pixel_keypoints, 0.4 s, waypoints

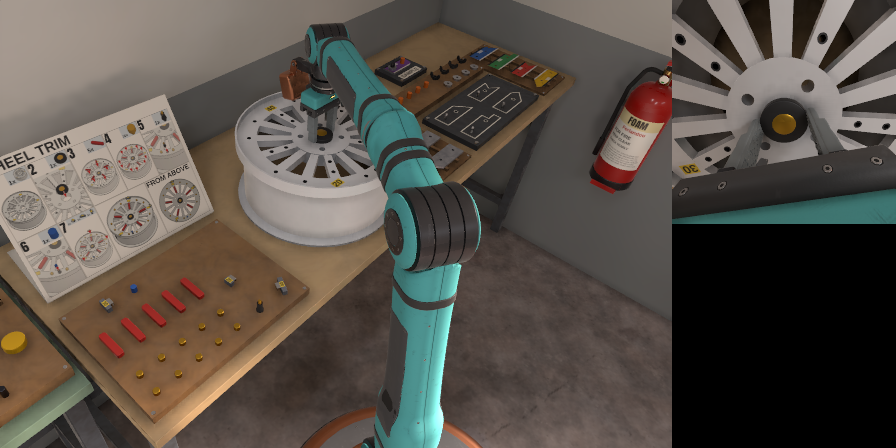R -35 -224 1299, -8 71 70, -65 50 -58, 55. Base. Camera 919, 8 -71 -70

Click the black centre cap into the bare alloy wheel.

R488294499497349503472371496 B500500500
